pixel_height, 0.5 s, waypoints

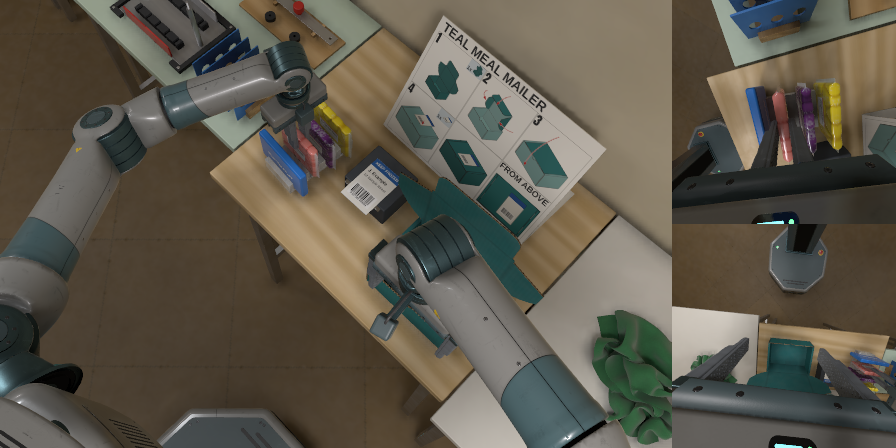R 95 923 229, -2 100 0, -67 -1 74, 128. L -94 1219 688, 0 100 0, 79 0 62, 19. Base. Camera 1333, -1 93 37, 100 1 0

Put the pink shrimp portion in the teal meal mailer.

R449322383501542516500 L307124227504499495481 B500500500
